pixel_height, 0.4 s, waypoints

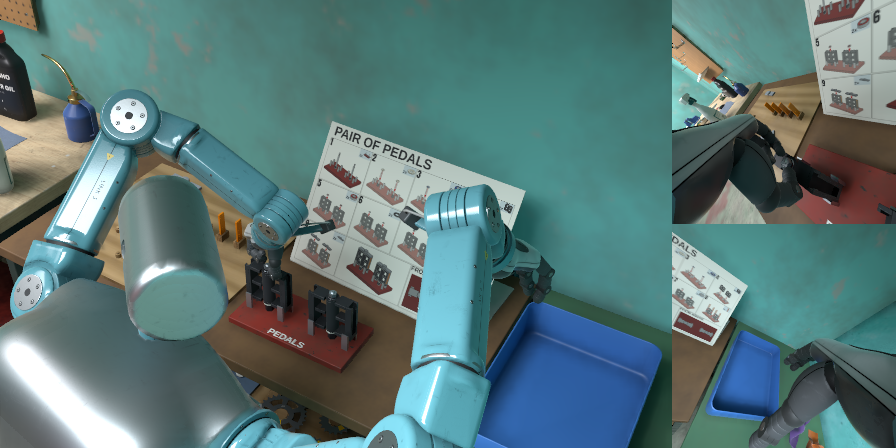R 221 706 756, 0 100 0, 83 0 56, 96, tips 15 -12 123, 21 106 124, 4 106 125. L -118 952 1115, 0 100 0, 50 0 -87, 11, tips 18 -28 106, 18 -65 108, 6 -44 74. Base. Camera 1067, 1 60 80, 100 -1 0

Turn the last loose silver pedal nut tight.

R499306361t500500500 L265269115500480500492t500495500i500505500m500500500
